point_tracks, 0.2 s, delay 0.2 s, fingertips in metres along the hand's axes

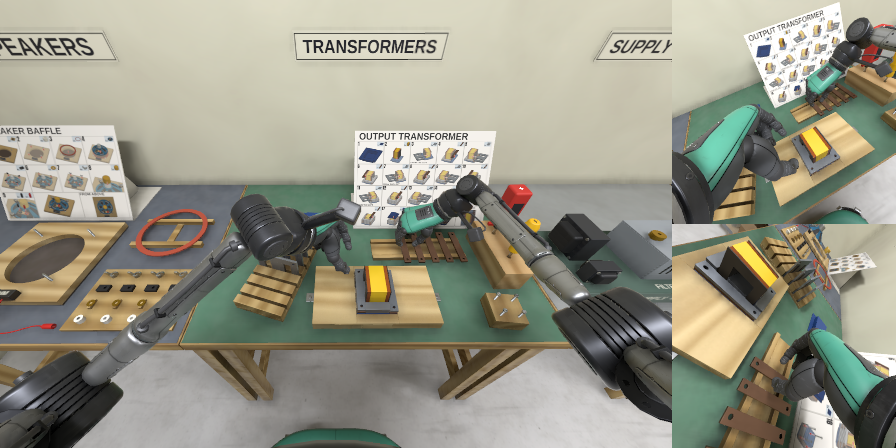R 203 54 703, 0 59 81, -100 0 -1, 13, tips 15 27 124, 15 67 125, 6 43 75, -10 40 66, -22 39 60. L 19 61 483, 42 69 59, -12 69 -71, 26, tips 15 -18 125, 15 -75 126, 6 -43 74, -10 -40 66, -22 -39 60. Base. Head 0 42. Camera 584, 0 -72 -70
0: (418.6, 215.8, 0.606)
1: (412.9, 242.0, 0.703)
2: (401.1, 242.1, 0.702)
3 thumb: (0.015, 0.027, 0.124)
4 index: (0.015, 0.067, 0.125)
5 middle: (0.006, 0.043, 0.075)
6 ring: (-0.010, 0.040, 0.066)
7 little: (-0.022, 0.039, 0.060)
10: (316.1, 210.3, 0.412)
11: (343.9, 264.3, 0.467)
12: (346.1, 245.7, 0.500)
13 thumb: (0.015, -0.018, 0.125)
14 index: (0.015, -0.075, 0.126)
15 middle: (0.006, -0.043, 0.074)
16 ring: (-0.010, -0.040, 0.066)
17 little: (-0.022, -0.039, 0.060)
base: (0.000, 0.000, 0.000)
head: (-0.003, 0.733)

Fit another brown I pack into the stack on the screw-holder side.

0: (417.2, 217.2, 0.612)
1: (411.8, 242.4, 0.709)
2: (400.2, 242.6, 0.709)
3 thumb: (0.015, 0.027, 0.125)
7 little: (-0.021, 0.039, 0.060)
10: (316.2, 210.4, 0.412)
11: (344.0, 264.4, 0.467)
12: (346.2, 245.8, 0.499)
17 little: (-0.021, -0.039, 0.060)
